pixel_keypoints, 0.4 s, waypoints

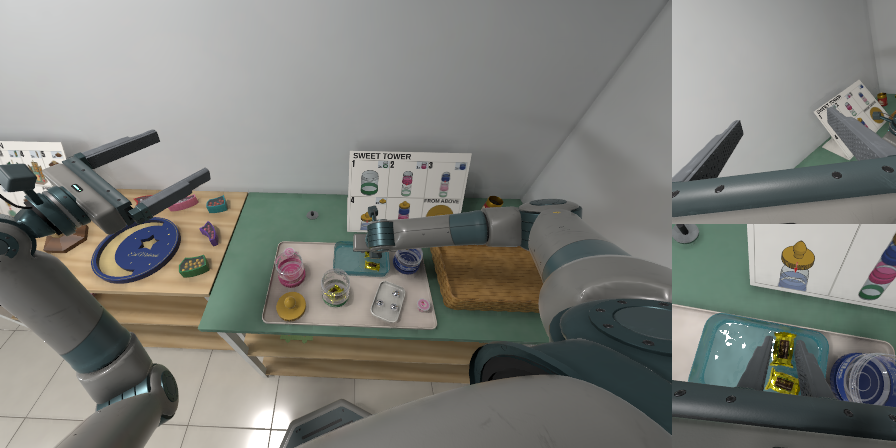R 115 88 902, 0 22 98, 100 1 0, 34. L -300 -127 488, 54 -58 60, 81 57 -18, 128. Camera 1581, 0 -66 -76

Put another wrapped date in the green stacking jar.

R518524314504552320518544334 L273446499369430499314368498
